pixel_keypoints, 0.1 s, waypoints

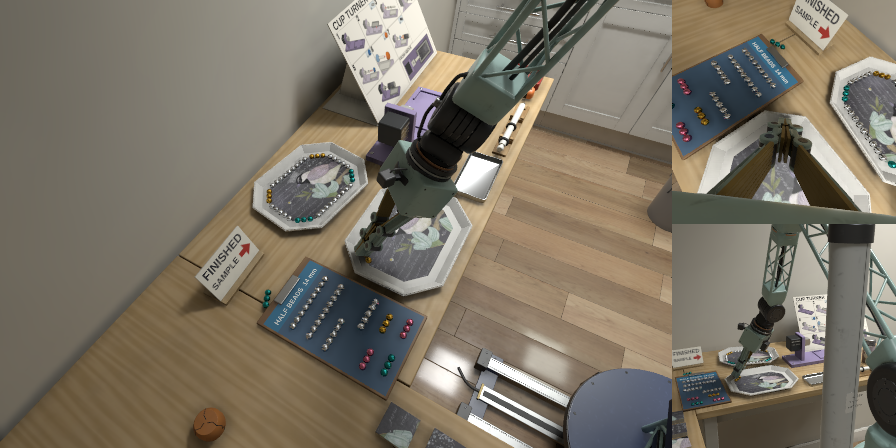R 63 49 857, -41 64 65, -26 -77 59, 0. Camera 756, -6 -60 -80

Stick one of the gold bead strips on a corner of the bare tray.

R557480507530540506527529506
